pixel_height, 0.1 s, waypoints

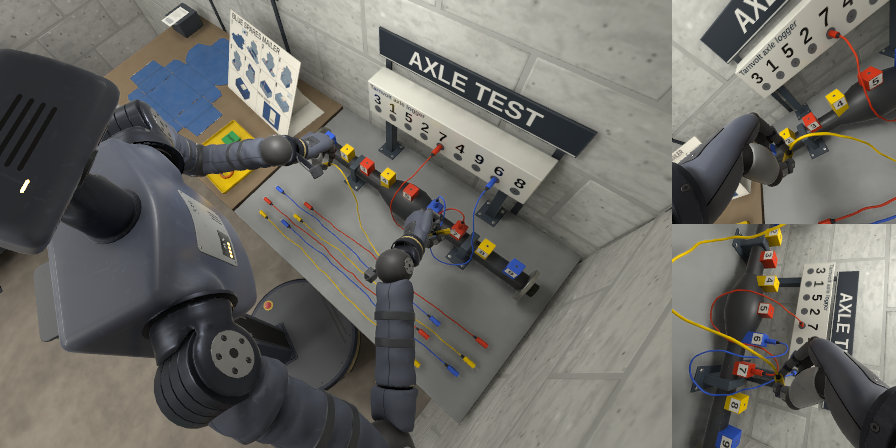R 139 791 315, 73 67 12, -16 0 99, 2, tips 15 34 124, 16 59 125, 7 45 63, -10 43 56, -22 42 50. L -139 808 551, 4 100 6, -64 8 -76, 3, tips 16 -35 123, 16 -60 124, 7 -45 62, -10 -43 56, -22 -42 51. Base. Camera 1027, -13 91 40, 99 14 0

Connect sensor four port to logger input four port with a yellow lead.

R437206261501472500498t502515495i503486495m500500501r500500500l501499500 L346158241482498478497t501493498i501505499m500500500r500500500l501501500 B500500500
